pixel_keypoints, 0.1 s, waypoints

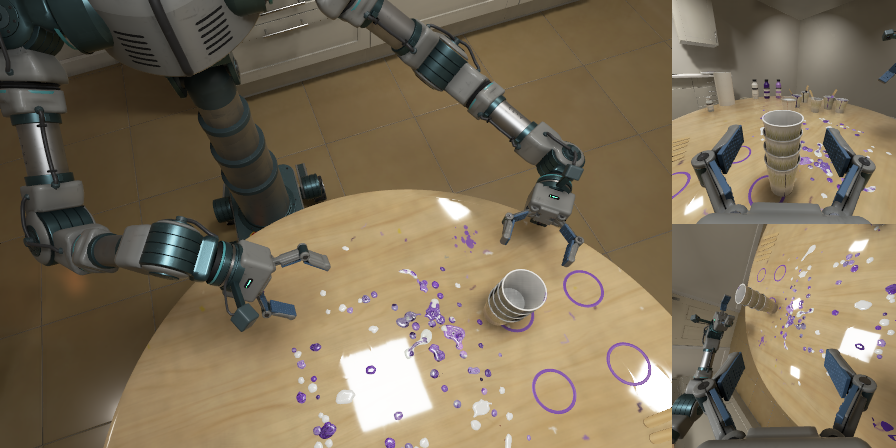R -40 103 662, 82 31 48, -52 77 38, 96. L 352 51 740, -43 79 -43, -90 -35 26, 96. Camera 893, -7 -42 -90

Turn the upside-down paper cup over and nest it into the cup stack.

R404567500493555500457633500 L714451508667510508734545509
